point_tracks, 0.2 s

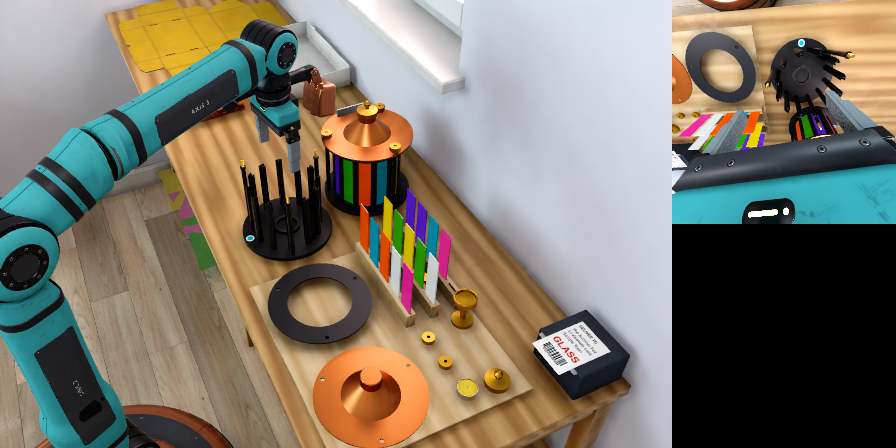R -113 -146 1333, 3 73 68, -56 -55 62, 110. Camera 1072, -3 -73 -68
0: (272.4, 97.5, 1.251)
1: (294.8, 166.0, 1.293)
2: (261.8, 134.1, 1.373)

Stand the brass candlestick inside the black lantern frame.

0: (272.5, 97.7, 1.251)
1: (289.6, 161.0, 1.305)
2: (266.7, 138.9, 1.361)
